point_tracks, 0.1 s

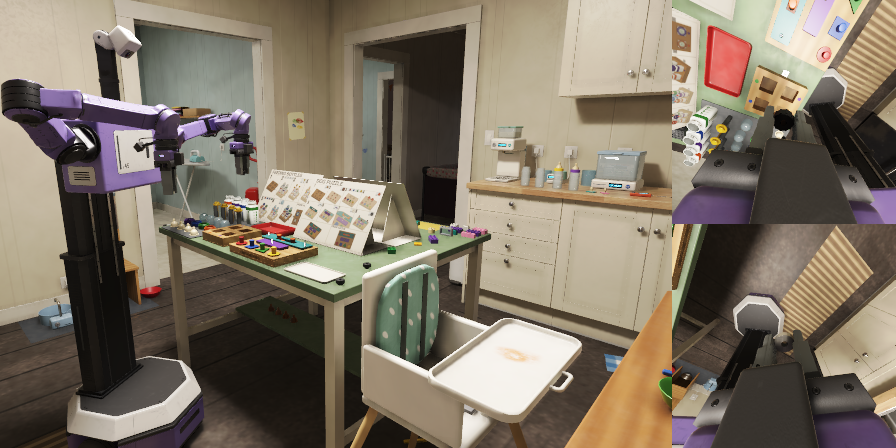R -512 -105 1323, 0 97 23, 5 23 -97, 27. L -394 -223 1815, 0 97 22, -52 19 -83, 29. Base. Camera 504, 0 -97 -22
0: (165.7, 149.7, 1.296)
1: (171.6, 187.9, 1.346)
2: (166.7, 190.2, 1.300)
10: (240.5, 141.5, 1.789)
11: (237.7, 170.8, 1.795)
12: (245.8, 169.8, 1.836)
base: (0.000, 0.000, 0.000)

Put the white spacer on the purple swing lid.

0: (165.6, 149.5, 1.297)
1: (170.2, 188.4, 1.334)
2: (168.1, 189.4, 1.314)
10: (240.4, 141.5, 1.789)
11: (238.4, 170.7, 1.799)
12: (245.1, 169.9, 1.833)
base: (0.053, 0.003, 0.104)
